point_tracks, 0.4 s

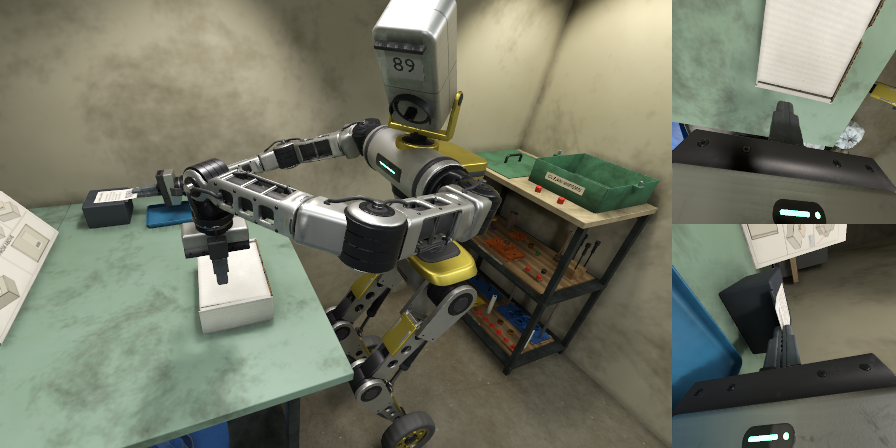R -635 -101 1080, -96 17 -21, -3 -83 -55, 0. L -225 104 668, -7 85 53, 93 -14 34, 0. Base. Camera 599, 7 -85 -52
0: (176.1, 185.7, 1.105)
1: (137.3, 194.1, 1.085)
2: (135.1, 188.5, 1.074)
10: (213.8, 224.5, 0.605)
11: (226.4, 274.9, 0.671)
12: (215.8, 276.8, 0.664)
base: (0.000, 0.000, 0.000)

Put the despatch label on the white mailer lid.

0: (175.7, 178.0, 1.084)
1: (136.2, 186.2, 1.065)
2: (134.0, 180.4, 1.054)
10: (213.7, 224.7, 0.605)
11: (226.4, 275.1, 0.671)
12: (215.8, 277.0, 0.664)
